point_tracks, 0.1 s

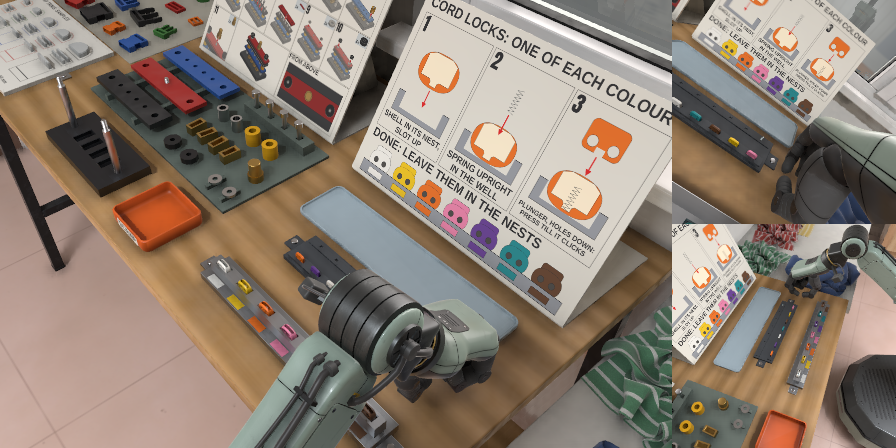R 113 183 800, 0 72 69, 78 -43 45, 0, tips 22 43 129, 24 70 131, 8 52 89, -13 49 79. Base. Camera 713, -1 -72 -70
0: (443.0, 315.5, 0.716)
1: (425.3, 384.7, 0.795)
2: (437.6, 375.5, 0.804)
3: (0.022, 0.043, 0.129)
4: (0.024, 0.070, 0.131)
5: (0.008, 0.052, 0.089)
6: (-0.013, 0.049, 0.079)
base: (0.000, 0.000, 0.000)

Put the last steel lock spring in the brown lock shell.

0: (457.9, 318.1, 0.720)
1: (439.8, 386.2, 0.799)
2: (451.7, 376.7, 0.808)
4: (0.024, 0.069, 0.131)
6: (-0.013, 0.048, 0.079)
